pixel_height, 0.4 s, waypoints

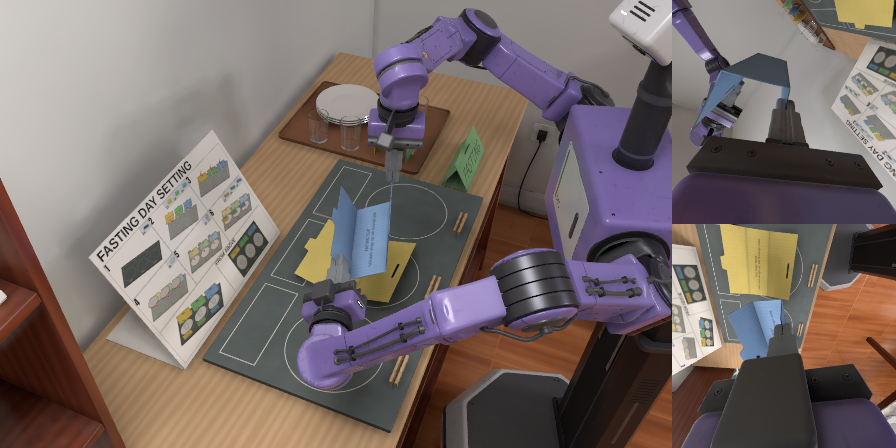R 105 748 917, 0 100 0, 99 0 -10, 0. L 8 830 764, 10 3 99, -88 47 7, 0. Base. Camera 1094, 0 69 72, 100 0 0

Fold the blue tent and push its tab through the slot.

R392171347500500500499 L352254289509503596500 B500500500
